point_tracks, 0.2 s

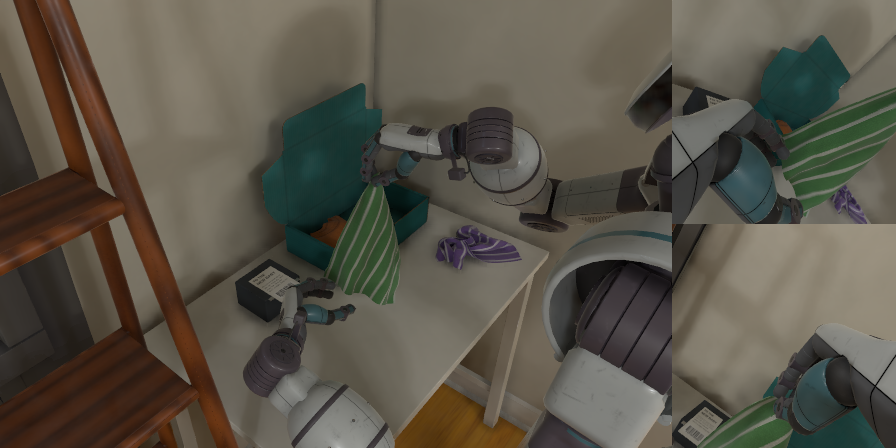R 79 -95 1149, -42 56 71, -75 -65 7, 0, tips 22 51 151, 30 70 154, 6 69 153. L 2 161 1209, 79 -9 60, 56 47 -68, 55, tips 21 -20 153, 30 -96 155, 5 -96 155. Base. Camera 999, -1 -81 -58
0: (404.2, 136.5, 1.063)
1: (377.8, 179.3, 1.148)
2: (370.3, 172.9, 1.149)
3: (0.022, 0.051, 0.151)
4: (0.030, 0.070, 0.154)
5: (0.006, 0.069, 0.153)
10: (288.3, 308.1, 1.137)
11: (345.8, 308.3, 1.184)
12: (326.0, 288.5, 1.235)
13: (0.021, -0.020, 0.153)
14: (0.030, -0.096, 0.155)
15: (0.005, -0.096, 0.155)
base: (0.000, 0.000, 0.000)

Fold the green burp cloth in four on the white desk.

0: (404.1, 136.6, 1.064)
1: (377.7, 179.3, 1.148)
2: (370.2, 173.0, 1.150)
3: (0.024, 0.068, 0.144)
4: (0.029, 0.055, 0.148)
5: (0.006, 0.066, 0.151)
10: (279.2, 300.4, 1.163)
11: (337.4, 303.1, 1.199)
12: (321.5, 282.9, 1.252)
13: (0.021, -0.021, 0.153)
14: (0.030, -0.095, 0.155)
